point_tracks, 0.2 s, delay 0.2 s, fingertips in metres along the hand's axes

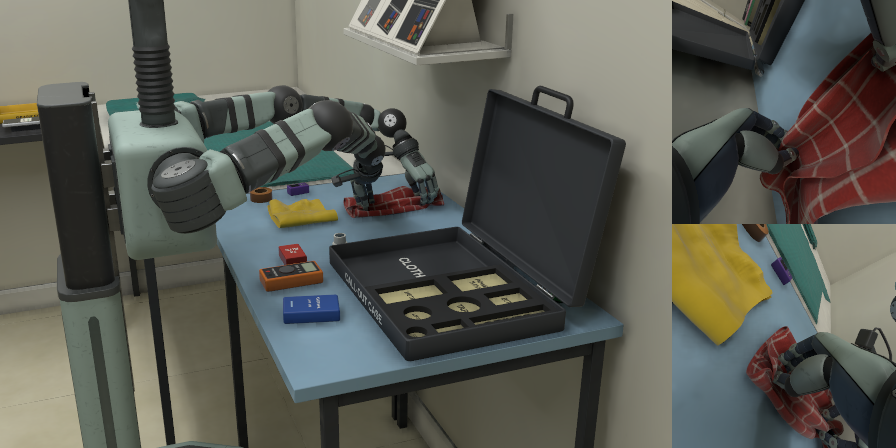R 67 -37 1906, 17 89 42, -24 -38 89, 1, tips 13 35 102, 18 48 105, 3 48 104, -10 44 103. L 208 -56 1947, 21 87 44, -48 -30 82, 1, tips 13 -33 103, 17 -47 105, 3 -46 104, -11 -43 103. Base. Camera 1484, -2 -93 -37
0: (355.0, 160.1, 1.855)
1: (364.5, 208.7, 1.897)
2: (362.1, 205.5, 1.915)
3 thumb: (0.013, 0.035, 0.102)
4 index: (0.018, 0.048, 0.105)
5 middle: (0.003, 0.048, 0.104)
6 ring: (-0.010, 0.044, 0.103)
10: (412.9, 154.3, 1.894)
11: (418.8, 198.3, 1.956)
12: (423.8, 200.8, 1.939)
13 thumb: (0.013, -0.033, 0.103)
14 index: (0.017, -0.047, 0.105)
15 middle: (0.003, -0.046, 0.104)
16 ring: (-0.011, -0.043, 0.103)
base: (0.000, 0.000, 0.000)

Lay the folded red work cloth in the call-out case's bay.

0: (354.5, 154.1, 1.850)
1: (363.8, 203.0, 1.891)
2: (361.5, 200.1, 1.909)
3 thumb: (0.015, 0.047, 0.097)
4 index: (0.017, 0.039, 0.101)
5 middle: (0.004, 0.044, 0.103)
6 ring: (-0.010, 0.043, 0.103)
10: (413.0, 148.5, 1.891)
11: (418.9, 193.0, 1.952)
12: (423.6, 195.3, 1.936)
13 thumb: (0.015, -0.048, 0.097)
14 index: (0.017, -0.036, 0.101)
15 middle: (0.004, -0.042, 0.103)
16 ring: (-0.011, -0.042, 0.102)
